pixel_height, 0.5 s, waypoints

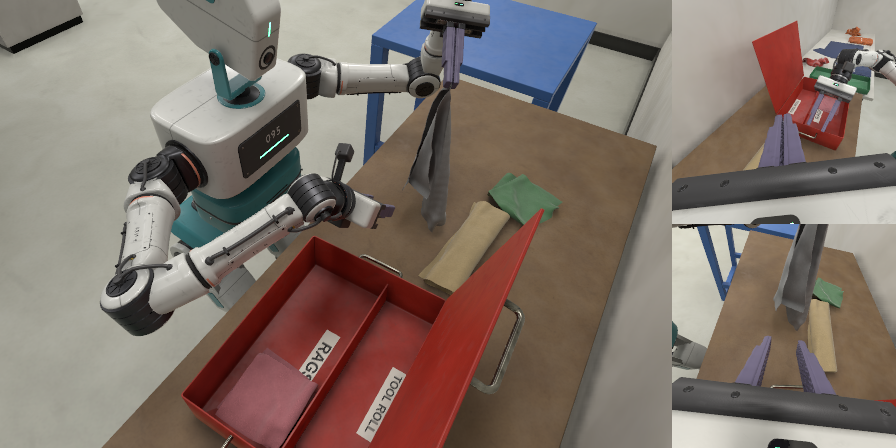R 91 694 639, 49 67 56, 79 -7 -61, 42. L 226 494 787, -10 46 -88, -99 -14 4, 2. Base. Camera 904, 0 76 65, 100 -1 0

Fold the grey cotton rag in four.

R377205211500500500500 L450080409501503501498 B500500500
